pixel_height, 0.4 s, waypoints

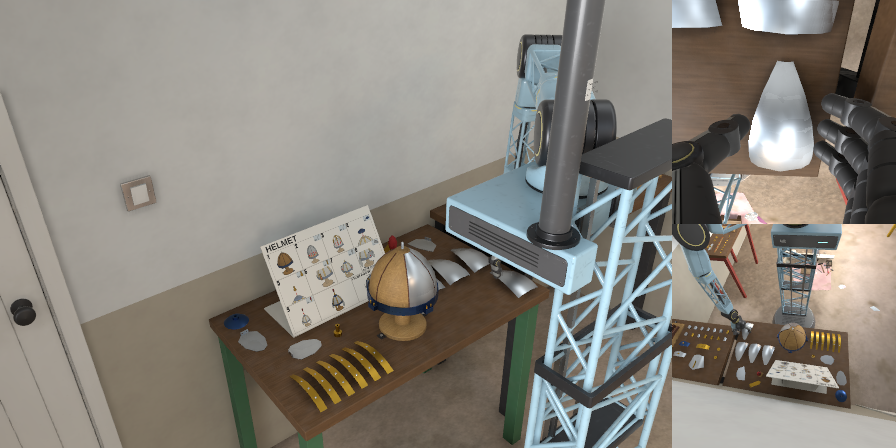R 521 1145 1687, 0 100 0, 82 0 57, 76, tips 0 -50 176, 30 48 178, 0 49 178, -30 48 178. Base. Camera 1200, -3 49 87, 100 6 0

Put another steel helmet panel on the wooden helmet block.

R506269043499500500501t500500500i500500500m500500500r500500500 B500500500
